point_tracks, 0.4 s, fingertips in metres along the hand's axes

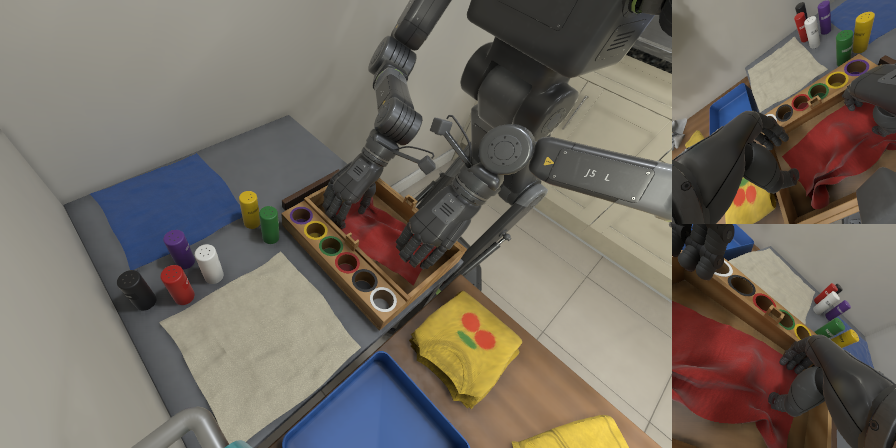R 34 -18 764, -8 61 79, -76 47 -44, 46, tips 15 16 124, 21 78 125, 4 77 125, -13 77 122, -27 79 109. L 151 29 640, -3 45 89, 76 -57 32, 46, tips 15 -16 124, 21 -77 126, 4 -77 126, -12 -78 122, -28 -79 109. Base. Camera 608, 8 -62 -78
0: (357.4, 175.7, 0.669)
1: (361.4, 208.1, 0.778)
2: (339.3, 221.8, 0.749)
3 thumb: (0.015, 0.016, 0.124)
4 index: (0.021, 0.078, 0.125)
5 middle: (0.004, 0.077, 0.125)
6 ring: (-0.013, 0.077, 0.122)
7 little: (-0.027, 0.079, 0.109)
10: (434.9, 206.8, 0.533)
11: (428.0, 228.6, 0.651)
12: (403.7, 249.3, 0.630)
13 thumb: (0.015, -0.016, 0.124)
14 index: (0.021, -0.077, 0.126)
15 middle: (0.004, -0.077, 0.126)
16 ring: (-0.012, -0.078, 0.122)
17 little: (-0.028, -0.079, 0.109)
base: (0.000, 0.000, 0.000)

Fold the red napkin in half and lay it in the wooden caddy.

0: (355.4, 178.6, 0.672)
1: (361.2, 209.0, 0.783)
2: (338.1, 224.0, 0.754)
3 thumb: (0.015, 0.015, 0.124)
4 index: (0.021, 0.077, 0.125)
5 middle: (0.004, 0.084, 0.126)
6 ring: (-0.012, 0.077, 0.122)
10: (434.4, 207.4, 0.533)
11: (427.7, 229.0, 0.651)
12: (403.5, 249.7, 0.630)
16 ring: (-0.012, -0.077, 0.122)
